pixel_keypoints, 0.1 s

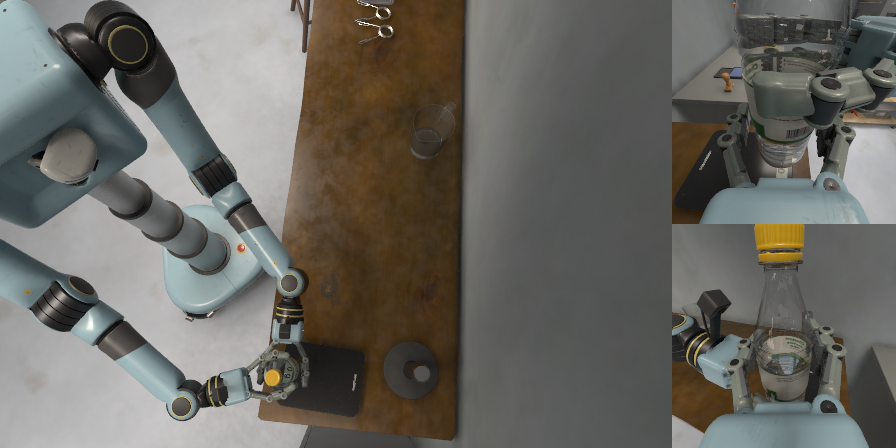R -98 317 928, 97 -25 6, 26 93 -26, 55. L -122 365 989, -9 99 -8, -100 -9 2, 82. Camera 1233, -1 -27 -96

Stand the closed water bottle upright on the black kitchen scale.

R400739499450692499458741500 L452655500430731499463736500
